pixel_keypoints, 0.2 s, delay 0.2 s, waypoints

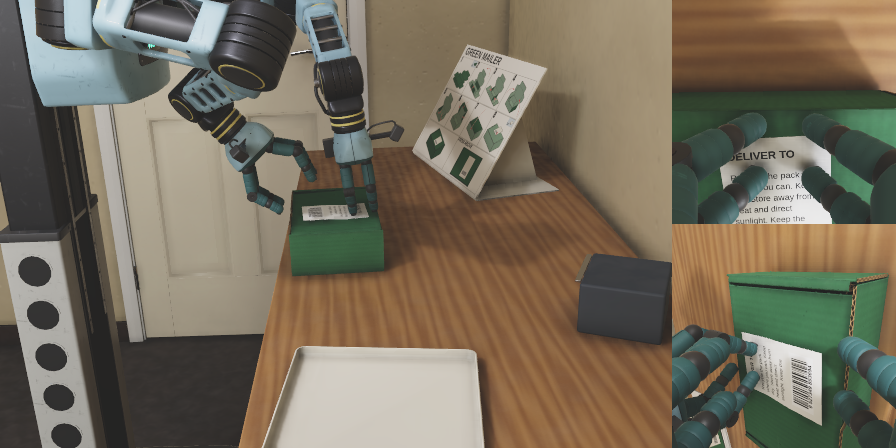R -72 -61 1326, 70 67 24, -71 66 23, 61, tips 19 -39 131, 19 39 131, -19 39 131, -19 -38 131. L 47 -39 1384, 18 92 34, 1 34 -94, 20, tips 18 18 132, 19 -18 131, -19 -18 131, -19 19 131. Base. Camera 534, -5 -94 -34

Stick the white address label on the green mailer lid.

R433357414485451427434477420i500500499m500500500r500500500 L499356496511461495511448498t500500500i500500500m500499500r500499500 B500500500
